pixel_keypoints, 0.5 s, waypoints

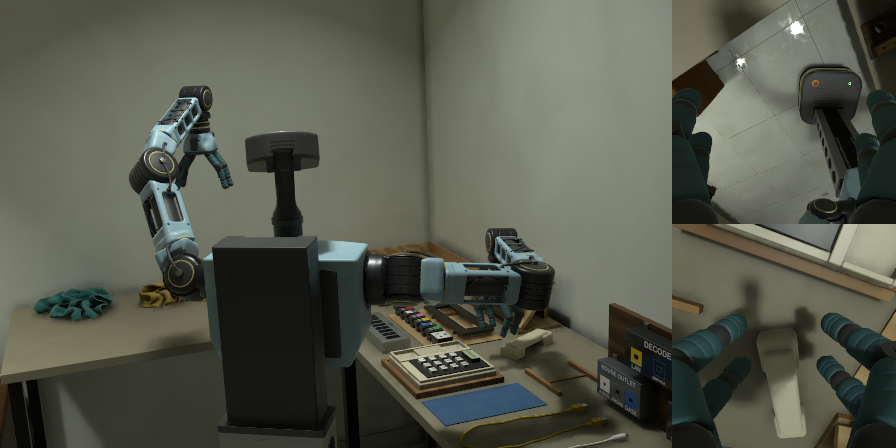R 408 259 2095, 0 98 19, -59 -15 79, 51, tips 18 -34 131, 19 34 131, -19 34 131, -19 -34 131. L -348 -107 2185, 6 97 22, 97 0 -22, 112, tips 19 66 131, 19 -66 131, -19 -66 131, -19 66 131. Base. Camera 836, -6 -97 -22

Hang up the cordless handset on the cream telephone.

R677582514688655513663644513t500499500i500501500m500500500r500499500 L363370500391437500344438500 B500500500
